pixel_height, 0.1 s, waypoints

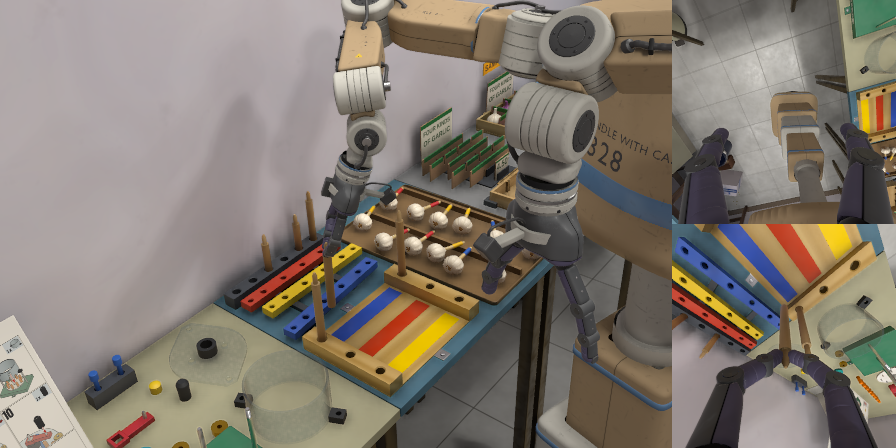R -78 779 1130, -35 94 -2, 6 0 -100, 3, tips 0 -8 146, 0 11 146. L 178 565 659, 0 100 0, -56 0 83, 126, tips 0 75 146, 0 -74 147. Base. Camera 994, -4 54 84, 100 8 0

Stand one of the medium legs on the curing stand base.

R343264205499500499497t500512494i500481491 L535313429500500500500 B500500500
